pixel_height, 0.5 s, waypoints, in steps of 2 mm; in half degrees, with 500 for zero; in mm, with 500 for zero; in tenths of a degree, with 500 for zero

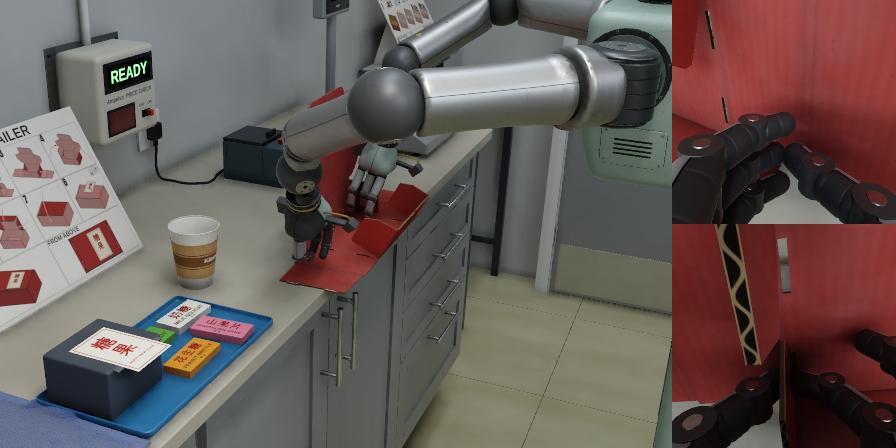R 83 671 1780, -19 98 10, -39 1 -92, 0, tips 0 -6 144, 23 54 146, 0 9 142, -23 37 147. L -32 661 1503, 8 84 53, -40 52 -76, 0, tips 0 8 145, 23 -2 146, 0 -6 147, -23 -2 146. Base. Camera 1598, 1 37 93, 100 -2 0

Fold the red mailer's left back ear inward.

R367206459502500499500t500513493i500502501m500487495 L271246467518502519501t500498499i500500500m500504499r500500500
